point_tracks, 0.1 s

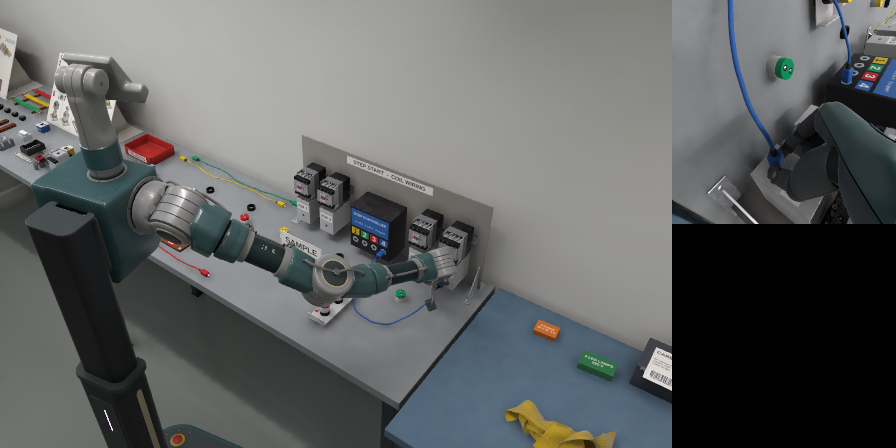R 294 161 1726, 62 28 73, -75 -6 66, 2, tips 17 34 124, 16 58 126, 7 45 63, -10 43 55, -22 42 51. Base. Camera 1255, -2 -80 -61
0: (417.8, 271.1, 1.638)
1: (443.6, 280.9, 1.719)
2: (436.9, 280.0, 1.733)
3: (0.017, 0.034, 0.124)
4: (0.016, 0.058, 0.126)
5: (0.007, 0.045, 0.063)
6: (-0.010, 0.043, 0.055)
7: (-0.022, 0.042, 0.051)
base: (0.000, 0.000, 0.000)

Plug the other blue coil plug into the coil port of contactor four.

0: (419.8, 270.1, 1.638)
1: (445.5, 279.7, 1.719)
2: (439.3, 278.9, 1.732)
3: (0.020, 0.066, 0.110)
4: (0.022, 0.026, 0.109)
7: (-0.022, 0.042, 0.050)
